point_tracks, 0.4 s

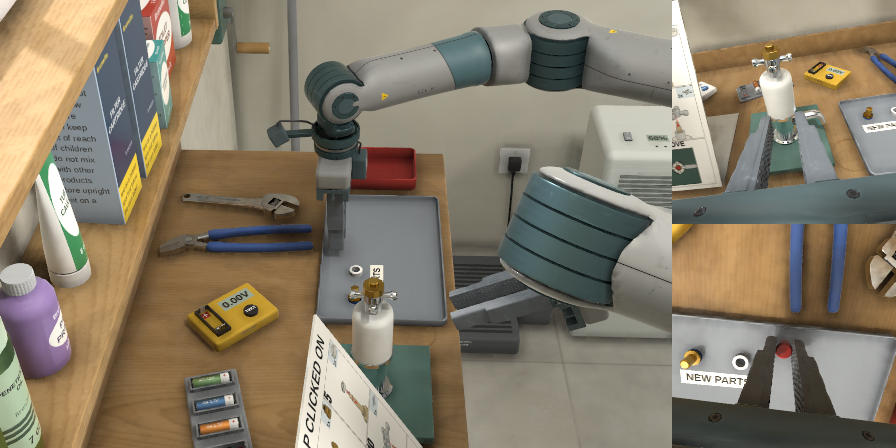R 2 19 1417, 1 78 63, 8 -63 78, 19. L 155 104 1111, -90 31 31, 5 -62 78, 26. Base. Camera 1775, -1 -78 -62
0: (335.3, 173.0, 1.341)
1: (335.2, 243.2, 1.402)
2: (337.2, 227.5, 1.431)
10: (556.2, 278.9, 1.074)
11: (460.0, 294.7, 1.129)
12: (462.2, 320.6, 1.093)
base: (0.000, 0.000, 0.000)

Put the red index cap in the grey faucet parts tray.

0: (335.2, 179.6, 1.348)
1: (335.6, 245.4, 1.416)
2: (336.6, 237.1, 1.432)
10: (556.1, 279.0, 1.074)
11: (459.9, 294.7, 1.128)
12: (462.1, 320.7, 1.093)
